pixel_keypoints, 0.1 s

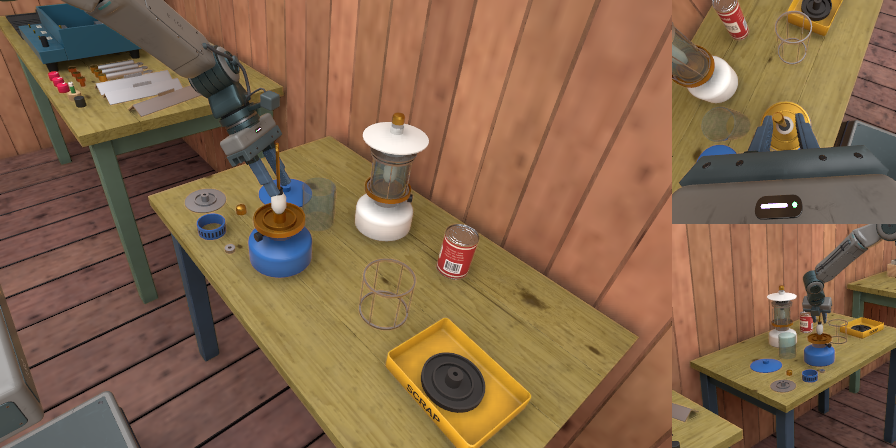R -109 -75 833, 44 82 37, -41 55 -73, 32. Base. Camera 661, 5 -77 -63

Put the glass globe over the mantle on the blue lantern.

R399340499439418499424437499 B500500500
